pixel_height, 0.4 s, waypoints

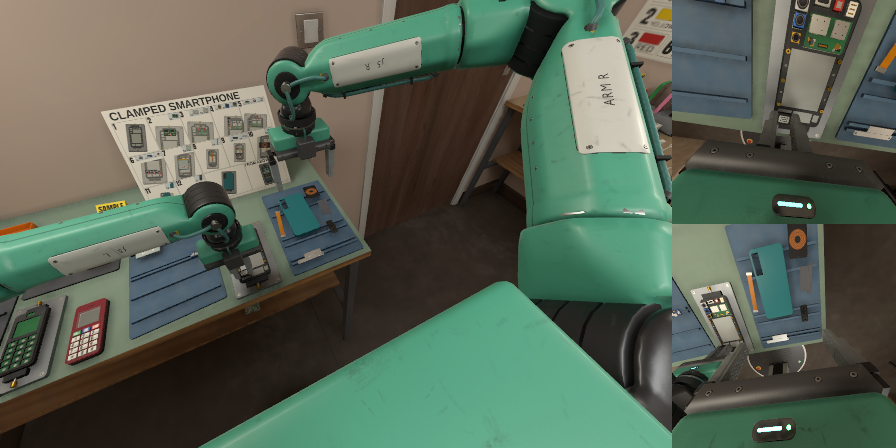R -70 356 455, 1 100 1, 90 -1 43, 110. L -217 512 306, 0 100 0, 90 0 44, 19. Base. Camera 553, 0 75 66, 100 0 0

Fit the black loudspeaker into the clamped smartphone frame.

R304177197 L243271034500500500494 B500500500
